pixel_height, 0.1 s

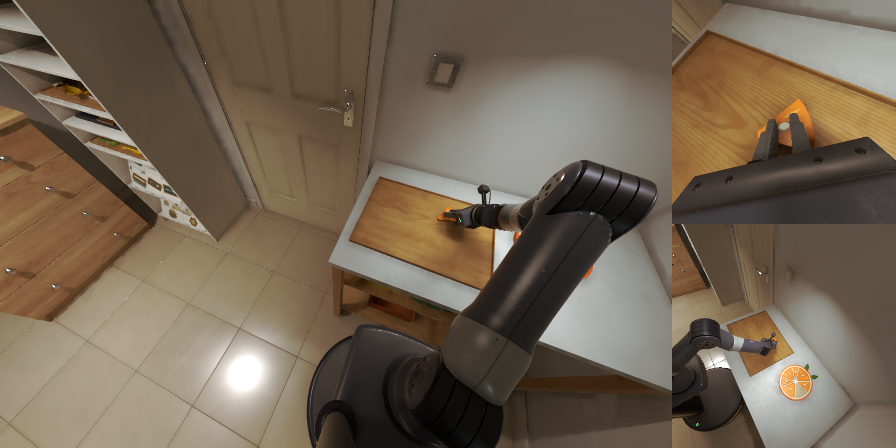R 434 670 528, -26 72 64, 93 0 37, 19. Base. Camera 700, 0 81 58, 100 0 0

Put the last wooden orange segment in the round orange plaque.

R452210045500501500481 B500500500
